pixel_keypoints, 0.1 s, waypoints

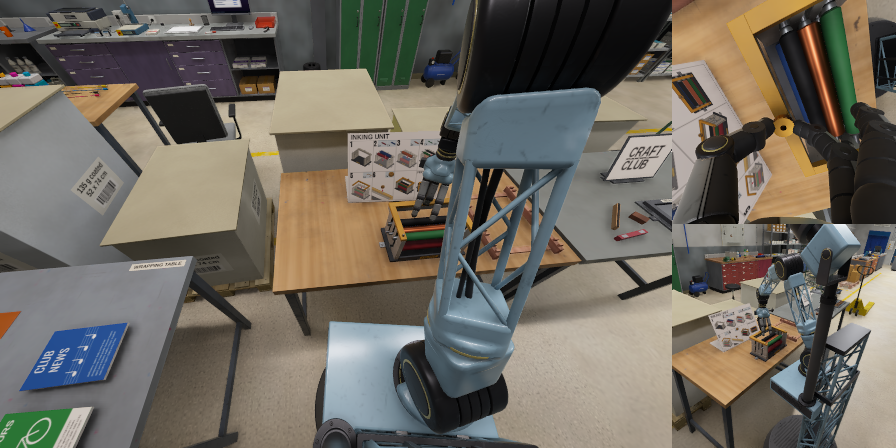R 338 -102 833, -1 63 78, -34 73 -59, 21, tips 0 -24 175, 30 96 176, 0 20 177, -30 94 176. Base. Head 3 52. Camera 769, 0 -62 -79

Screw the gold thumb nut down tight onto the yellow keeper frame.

R600420503589455497588462507t500528487i500500500m500456475r500501500 B500500500 E502501
